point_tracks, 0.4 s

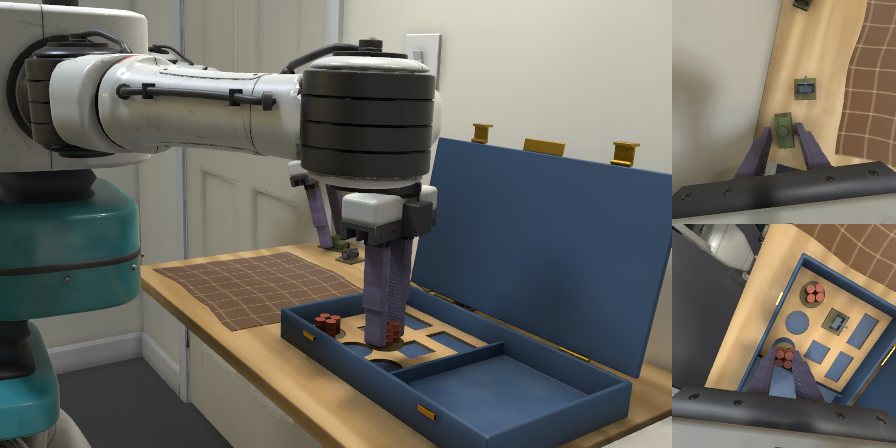R 57 124 807, -3 97 23, 61 -16 78, 28. L -3 28 1361, 21 97 14, -59 24 -77, 45. Base. Camera 364, 3 -97 -23
0: (389.2, 229.2, 0.780)
1: (372.1, 334.4, 0.788)
2: (395.0, 322.9, 0.826)
10: (320.2, 177.7, 1.344)
11: (323.4, 241.2, 1.336)
12: (342.7, 232.8, 1.386)
base: (0.000, 0.000, 0.000)

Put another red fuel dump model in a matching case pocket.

0: (387.9, 252.2, 0.785)
1: (377.8, 352.2, 0.806)
2: (387.2, 347.0, 0.821)
10: (320.3, 177.8, 1.344)
11: (323.5, 241.2, 1.336)
12: (342.8, 232.8, 1.386)
